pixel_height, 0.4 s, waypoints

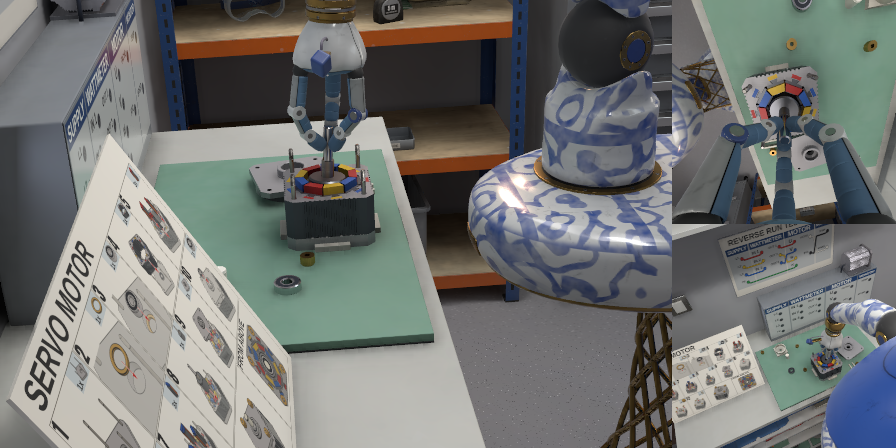R -32 448 1183, -7 100 -7, -81 -2 59, 5, tips 0 -9 146, 9 6 146, -10 6 146. Base. Camera 583, -2 43 90, 100 5 0

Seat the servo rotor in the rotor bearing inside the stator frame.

R326134141505500496521t500525483i470482474m531482474 B500500500
